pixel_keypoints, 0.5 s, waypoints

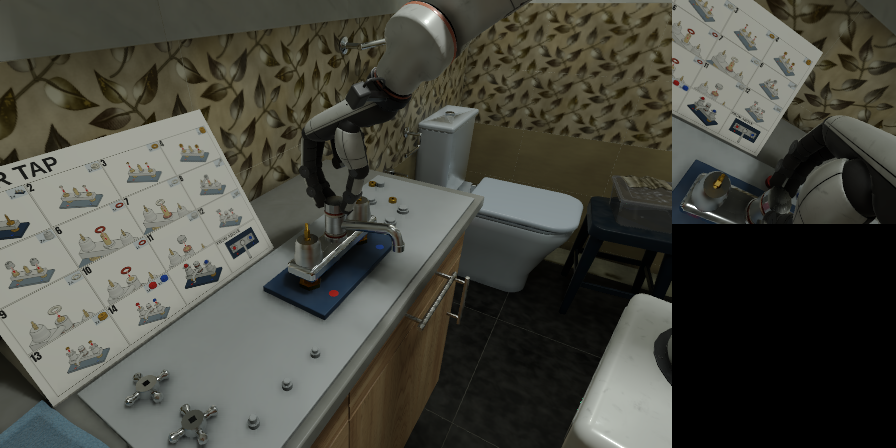R -2 -43 660, 0 86 51, -74 -34 58, 26, tips 22 40 176, 34 88 178, 9 88 178, -14 60 80, -31 60 72. Base. Camera 453, -2 -86 -52

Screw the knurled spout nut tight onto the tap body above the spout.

R497358501502467503494455500t502527492i498487496m499486494r499502499l501499501 B500500500
